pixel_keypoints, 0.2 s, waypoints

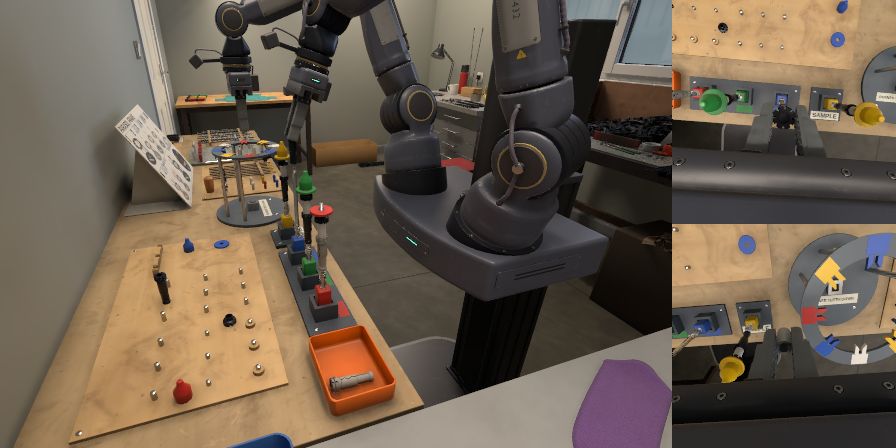R -227 -244 890, 0 90 44, -32 -42 85, 14. L -87 -182 723, -32 89 32, -32 -42 85, 21. Base. Camera 1230, 0 -89 -45

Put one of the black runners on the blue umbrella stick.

R401272500408353504407349497 L473279506454368502458373509 B500500500
